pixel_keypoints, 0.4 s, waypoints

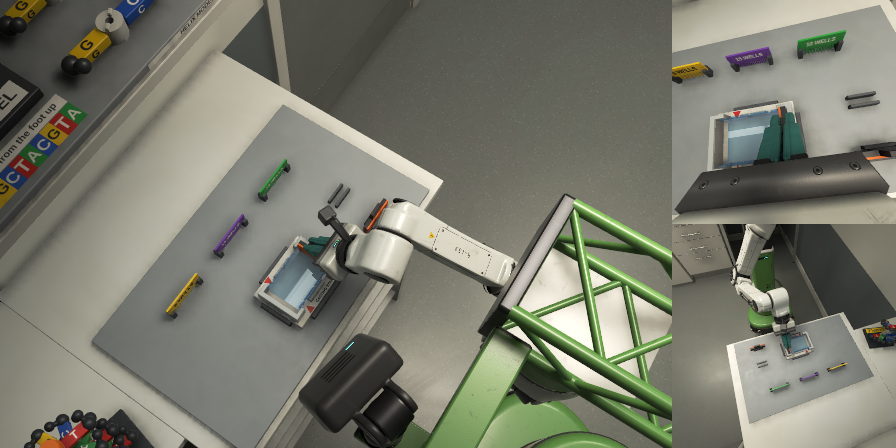R -42 45 1297, -54 -5 84, 56 -77 31, 7. Base. Camera 1303, -1 -38 -93

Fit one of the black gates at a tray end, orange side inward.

R512544506474541506480529505 B500500500
